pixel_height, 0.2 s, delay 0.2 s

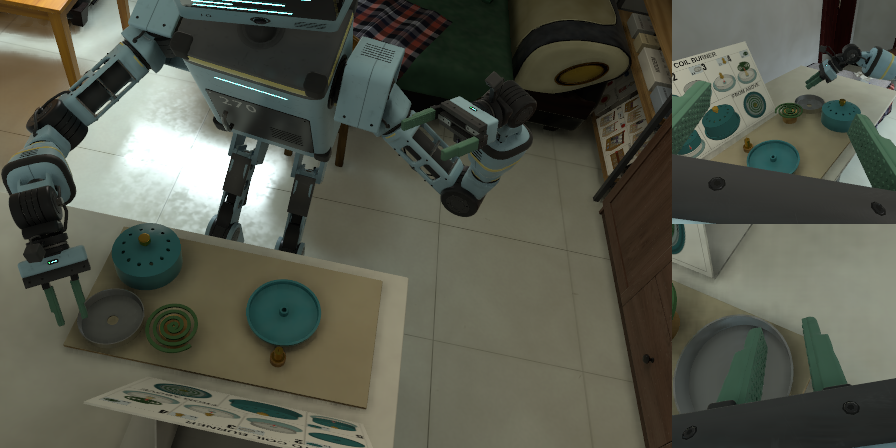R -361 986 517, 35 65 -68, -89 0 -46, 30. L 263 684 766, -86 8 -51, -48 24 84, 110. Base. Camera 1067, 11 78 62, 99 -14 0

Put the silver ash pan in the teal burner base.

R070316077500501501500 L426137383 B500500500
